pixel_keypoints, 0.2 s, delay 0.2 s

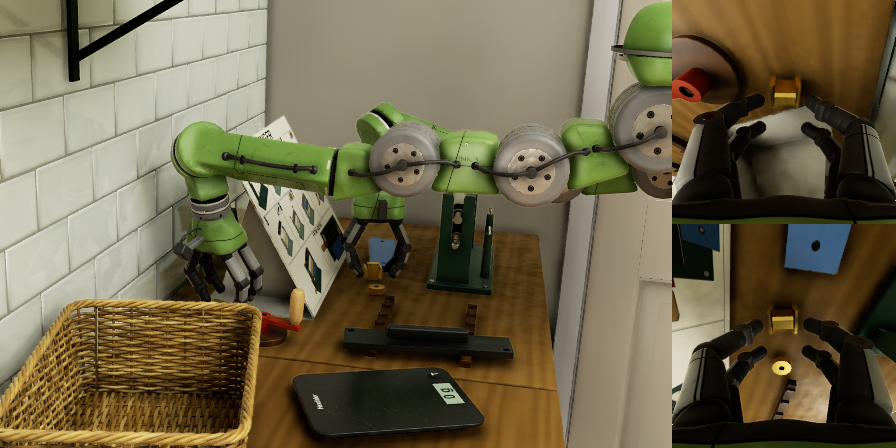R 71 78 1661, -4 96 26, 99 1 12, 44, tips 18 -30 147, 18 30 147, -18 30 147, -18 -30 147. L -174 114 1468, 10 88 46, -84 -17 51, 44, tips 18 30 147, 18 -29 146, -18 -30 146, -18 30 146. Base. Camera 1442, 5 -96 -26

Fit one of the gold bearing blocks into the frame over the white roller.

R541470500518565500556566501t500500500i500501500m500500500r500500500 L379510502375601502408614501i500500500m500500500r500500500 B500500500
